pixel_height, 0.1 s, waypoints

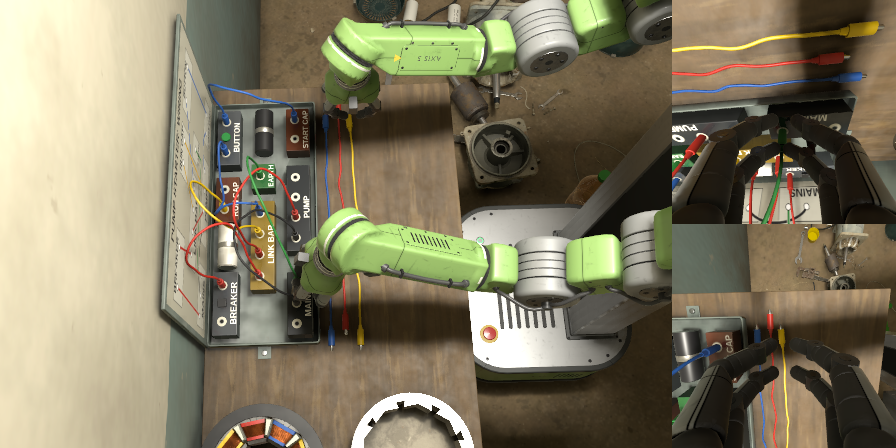R 7 1174 647, 0 99 17, 100 0 3, 13, tips 18 -14 147, 18 14 147, -18 15 147, -18 -14 147. L -72 1203 320, -29 96 3, -10 0 -100, 12, tips 18 14 147, 18 -14 147, -18 -11 146, -18 7 145. Base. Camera 1274, -2 94 33, 100 2 0

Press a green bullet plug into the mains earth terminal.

R350104099500501500501t500500500i500500500m500500500r500500500 L309282055500500496501i500500500m500510497r500491497 B499500500
